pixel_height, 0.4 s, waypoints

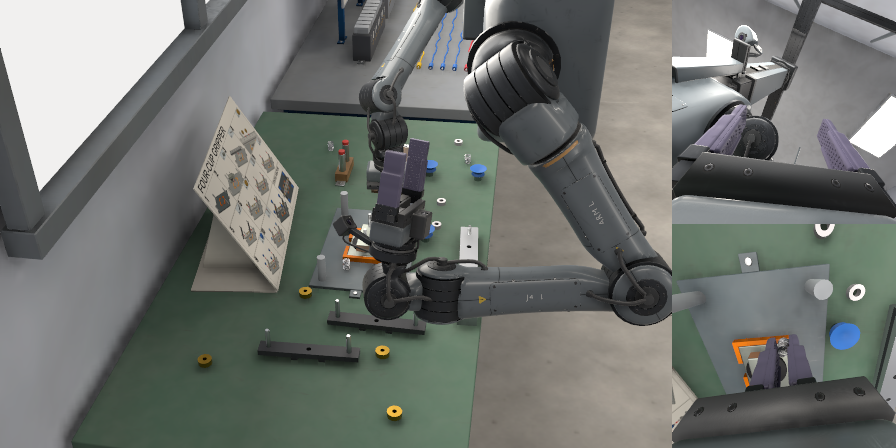R 76 1124 1695, -1 100 0, 99 1 -11, 15. L 76 618 1076, 16 -95 28, -38 -32 -87, 94. Base. Camera 1191, -2 56 83, 100 4 0

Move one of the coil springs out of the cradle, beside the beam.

R429229064500468499485 L407153574 B500500500
